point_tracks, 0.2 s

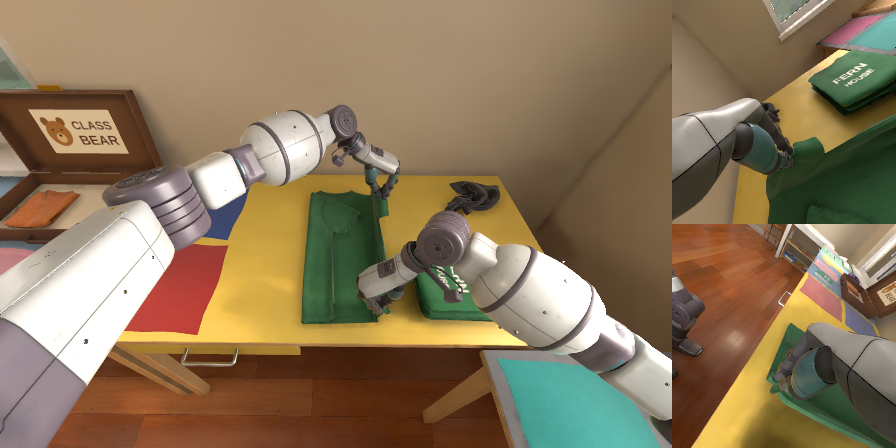R 105 195 673, 10 66 74, -99 6 8, 0, tips 18 53 152, 31 61 154, 6 61 152. L 137 -94 848, 10 66 74, -99 7 8, 0, tips 22 -49 154, 30 -66 156, 4 -59 154. Base. Head 0 48. Camera 1424, 0 -67 -74
0: (379.4, 278.5, 0.584)
1: (382.8, 304.0, 0.672)
2: (374.4, 304.3, 0.674)
3: (0.018, 0.053, 0.152)
4: (0.031, 0.061, 0.154)
5: (0.006, 0.061, 0.152)
10: (381.2, 159.0, 0.759)
11: (377.1, 192.3, 0.849)
12: (383.7, 191.7, 0.848)
13: (0.022, -0.049, 0.154)
14: (0.030, -0.066, 0.156)
15: (0.004, -0.059, 0.154)
base: (0.000, 0.000, 0.000)
head: (0.001, 0.837)

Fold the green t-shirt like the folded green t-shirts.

0: (373.7, 277.3, 0.583)
1: (379.2, 303.2, 0.670)
2: (370.8, 303.6, 0.672)
3: (0.026, 0.083, 0.137)
4: (0.028, 0.040, 0.143)
5: (0.007, 0.053, 0.148)
10: (368.5, 156.8, 0.755)
11: (366.8, 190.7, 0.844)
12: (373.5, 190.0, 0.842)
13: (0.026, -0.086, 0.137)
14: (0.028, -0.038, 0.143)
15: (0.007, -0.050, 0.148)
head: (0.004, 0.837)
